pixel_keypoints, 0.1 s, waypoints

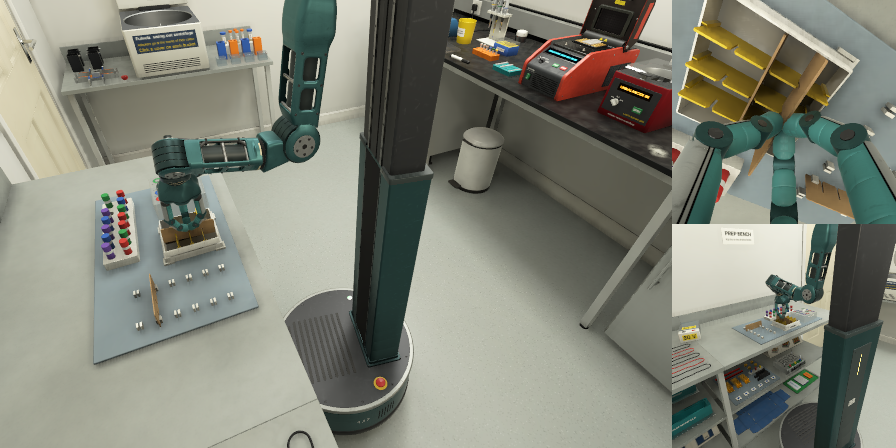R -363 1 949, -7 74 66, 41 63 -66, 0, tips 0 -10 152, 6 4 151, -6 4 152. Base. Camera 705, 0 -76 -65

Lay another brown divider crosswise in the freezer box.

R339448504351501507352509507t500514492i485492490m515491490 B500500499
